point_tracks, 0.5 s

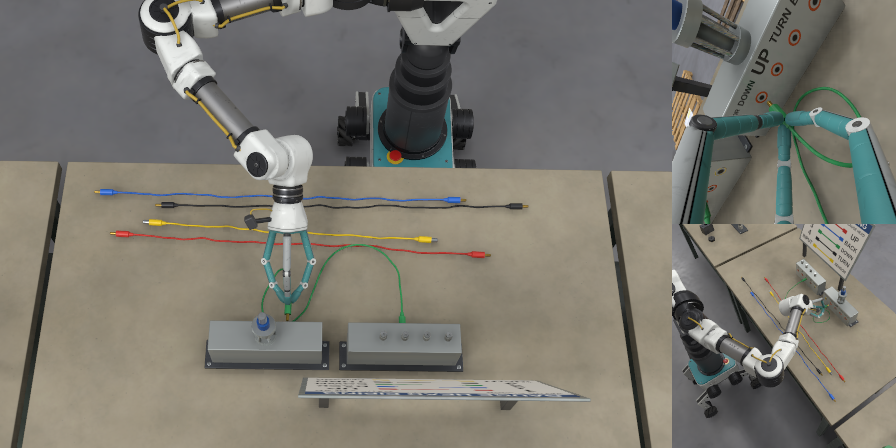R -97 150 1750, -1 97 26, -2 -26 97, 3, tips 0 -7 198, 6 5 198, -8 5 199. Base. Camera 1703, 2 -43 -90
0: (286.8, 240.3, 1.719)
1: (286.6, 299.5, 1.738)
2: (287.1, 295.5, 1.761)
3: (0.000, -0.007, 0.198)
4: (0.006, 0.005, 0.198)
5: (-0.008, 0.005, 0.199)
base: (0.000, 0.000, 0.000)

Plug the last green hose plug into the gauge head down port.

0: (286.7, 241.8, 1.719)
1: (286.7, 301.4, 1.736)
2: (287.1, 296.8, 1.763)
3: (0.000, 0.006, 0.193)
4: (-0.010, -0.006, 0.190)
5: (0.010, -0.006, 0.190)
